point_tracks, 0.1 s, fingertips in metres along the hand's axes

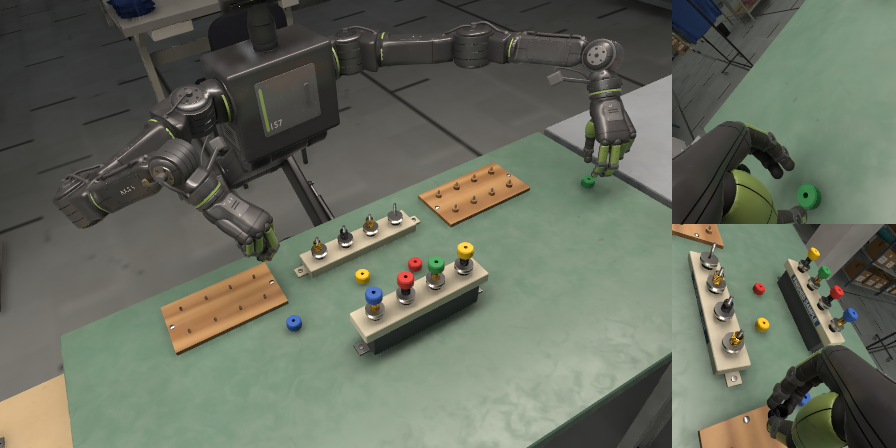R -142 51 926, 9 73 68, 94 15 -29, 5, tips 15 35 124, 24 54 125, 6 57 125, -10 43 56, -22 42 51. L 558 -129 1081, 9 73 68, -7 -67 74, 36, tips 15 -21 125, 24 -72 125, 6 -72 126, -10 -40 66, -22 -39 60. Base. Camera 743, -10 -74 -67
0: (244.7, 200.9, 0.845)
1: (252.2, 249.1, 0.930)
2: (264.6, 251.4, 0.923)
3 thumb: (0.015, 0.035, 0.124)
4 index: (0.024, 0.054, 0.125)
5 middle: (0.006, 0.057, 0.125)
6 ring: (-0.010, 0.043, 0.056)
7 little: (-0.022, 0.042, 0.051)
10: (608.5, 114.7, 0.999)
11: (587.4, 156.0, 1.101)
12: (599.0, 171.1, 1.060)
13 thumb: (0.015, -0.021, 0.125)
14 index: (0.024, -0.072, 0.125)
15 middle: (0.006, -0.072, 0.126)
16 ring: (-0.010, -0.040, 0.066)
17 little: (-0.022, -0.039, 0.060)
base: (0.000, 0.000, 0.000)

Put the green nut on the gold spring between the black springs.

0: (271.8, 188.1, 0.858)
1: (278.5, 237.1, 0.941)
2: (288.2, 238.7, 0.936)
3 thumb: (0.018, 0.051, 0.118)
4 index: (0.022, 0.044, 0.121)
5 middle: (0.006, 0.051, 0.122)
10: (608.5, 119.6, 1.006)
11: (588.2, 160.1, 1.108)
12: (599.1, 175.4, 1.067)
17 little: (-0.021, -0.039, 0.060)
